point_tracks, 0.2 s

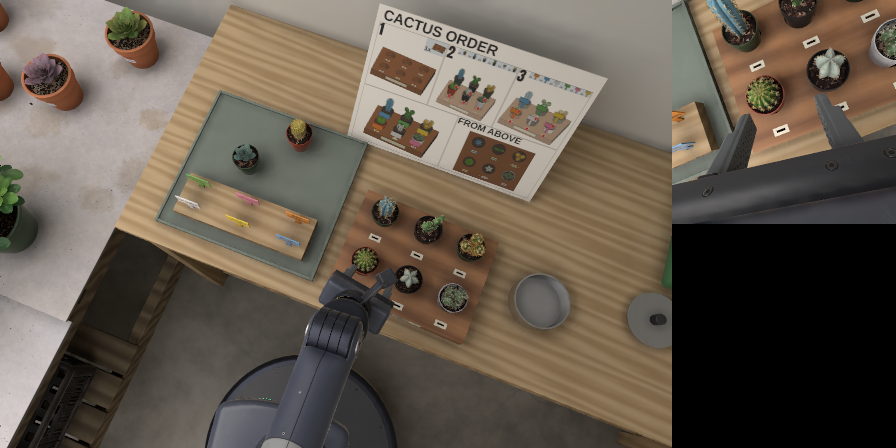R 60 104 919, 28 -24 93, 87 48 -14, 62. Base. Camera 1048, 0 -27 -96
0: (351.7, 306.7, 0.807)
1: (348.6, 269.4, 0.924)
2: (388.1, 291.9, 0.913)
base: (0.000, 0.000, 0.000)

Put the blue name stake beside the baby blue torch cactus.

0: (322.2, 301.7, 0.808)
1: (320.9, 265.7, 0.925)
2: (360.8, 286.8, 0.915)
